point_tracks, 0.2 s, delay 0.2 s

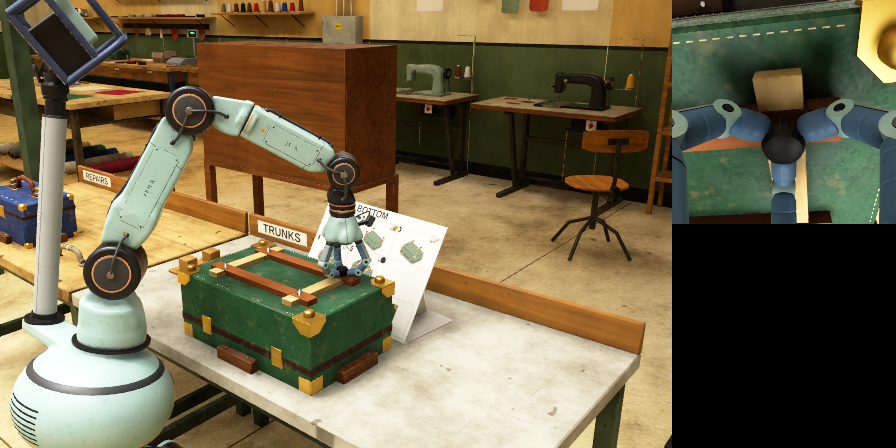R 15 120 1551, 0 95 31, 22 30 -93, 22, tips 0 -19 131, 16 9 131, -17 9 131. Base. Camera 774, -1 -95 -31
0: (341.4, 225.6, 1.514)
1: (339.4, 271.4, 1.570)
2: (343.5, 278.0, 1.531)
3: (0.000, -0.019, 0.131)
4: (0.016, 0.009, 0.131)
5: (-0.017, 0.009, 0.131)
base: (0.000, 0.000, 0.000)

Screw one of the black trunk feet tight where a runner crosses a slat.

0: (341.4, 225.6, 1.514)
1: (345.0, 272.9, 1.561)
2: (337.7, 276.4, 1.541)
3: (0.000, -0.004, 0.120)
4: (-0.006, -0.004, 0.112)
5: (0.005, -0.003, 0.112)
